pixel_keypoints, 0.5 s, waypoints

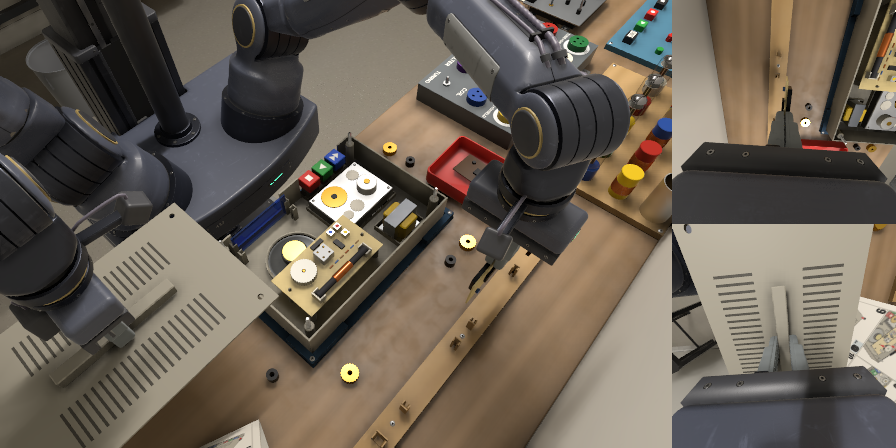R -241 113 521, 3 54 84, 74 55 -39, 15. L 198 39 581, 3 55 84, -74 -55 39, 1. Base. Camera 639, -3 -55 -84

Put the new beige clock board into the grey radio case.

R223578499275644493285662505 L500386571498475557508485561 B500500500
